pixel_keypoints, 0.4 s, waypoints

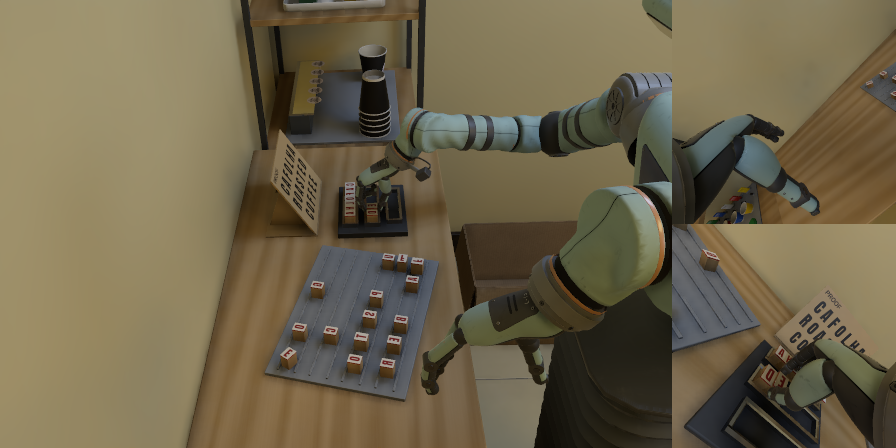R 77 -36 1427, 3 79 61, -100 -1 5, 7, tips 12 27 104, 13 54 105, 6 37 53. L 140 142 635, 6 78 62, 100 -3 -6, 81, tips 13 10 103, 18 -89 104, 3 -89 105. Base. Camera 903, -6 -78 -62

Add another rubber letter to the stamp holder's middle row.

R536406504541479504531479504t503521491i503479491m500500501 L659584500 B500500500
